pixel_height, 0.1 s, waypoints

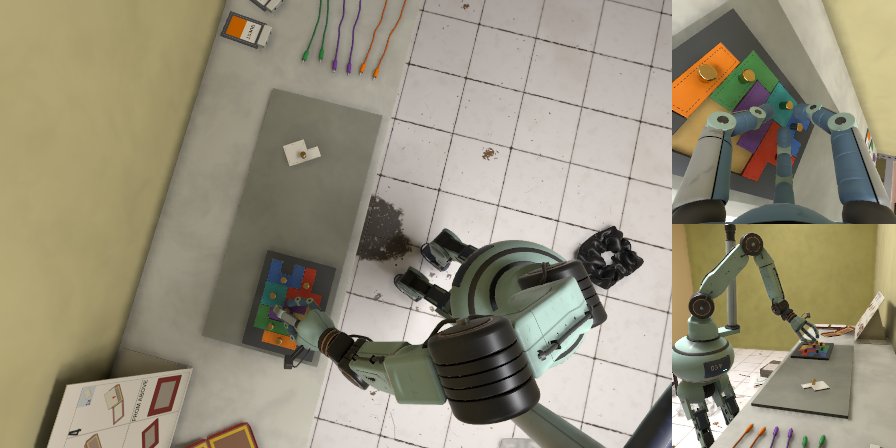R -125 945 -120, -69 64 33, 9 -39 92, 26, tips 0 -22 146, 18 10 147, -17 10 146. Camera 1023, 0 100 10, 100 0 0

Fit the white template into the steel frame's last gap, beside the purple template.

R288265092499520498499t500501500i500500500m500500500
